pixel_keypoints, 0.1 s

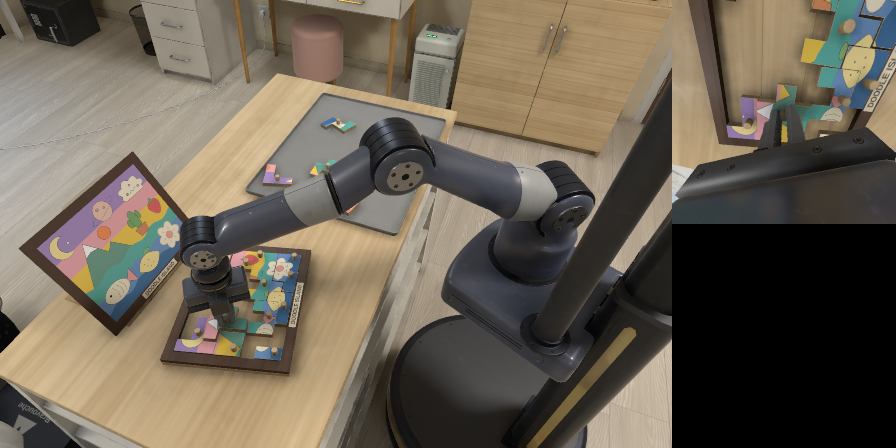R -216 184 924, 0 69 72, 95 -22 20, 11. Base. Camera 1645, 0 -69 -72

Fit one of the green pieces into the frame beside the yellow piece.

R378585504385642504395638502 B500500500
